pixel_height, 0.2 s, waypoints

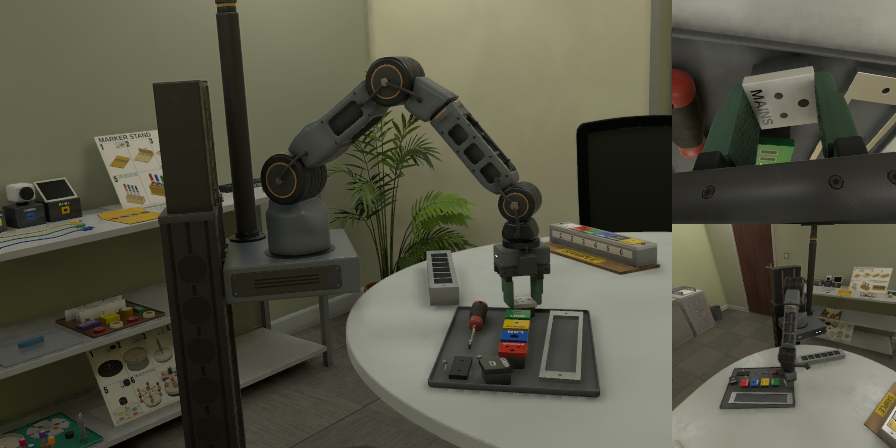R 333 440 1344, 1 100 0, 100 -1 4, 42. Base. Camera 483, -1 20 98, 100 7 0

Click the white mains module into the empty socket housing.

R521283068500500500490 B500500500
